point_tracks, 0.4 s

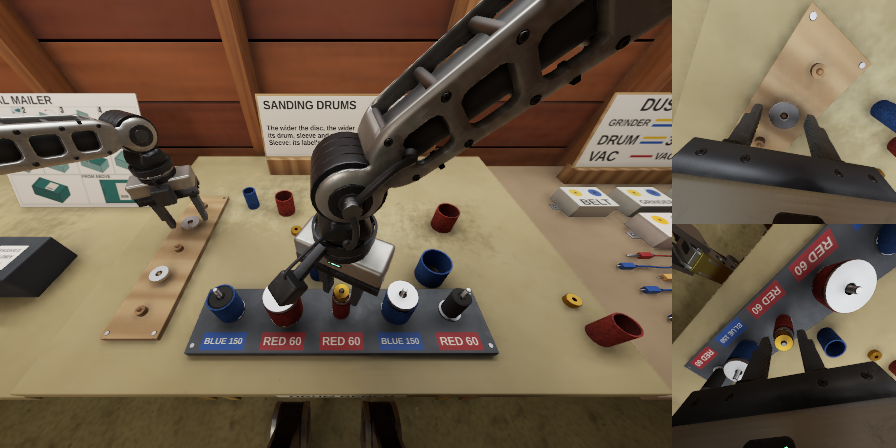R 9 102 347, 0 68 73, -89 -33 31, 36. L -352 -13 532, 0 69 73, 92 -28 27, 59. Base. Head 0 47. Camera 1259, 0 -68 -73
0: (342.8, 240.7, 0.259)
1: (357.7, 297.0, 0.338)
2: (325.0, 281.6, 0.356)
10: (158.1, 174.8, 0.445)
11: (204.9, 213.0, 0.543)
12: (168.3, 222.0, 0.522)
base: (0.000, 0.000, 0.000)
head: (0.000, 0.820)

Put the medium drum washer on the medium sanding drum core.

0: (373.2, 221.6, 0.235)
1: (381.5, 286.9, 0.315)
2: (345.3, 270.9, 0.332)
10: (159.2, 177.3, 0.448)
11: (201.3, 215.6, 0.544)
12: (174.2, 222.4, 0.528)
